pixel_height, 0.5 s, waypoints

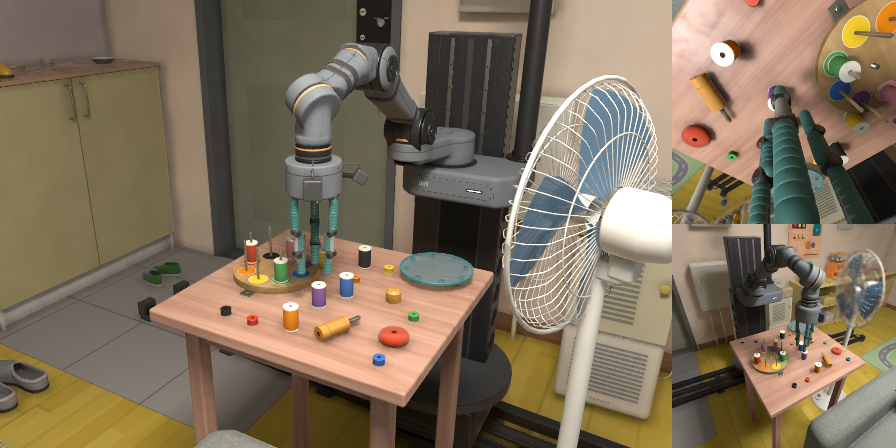R -39 465 1004, 0 100 0, -87 0 49, 41. Base. Camera 550, 0 36 93, 100 0 0

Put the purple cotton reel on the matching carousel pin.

R317270073500499500500
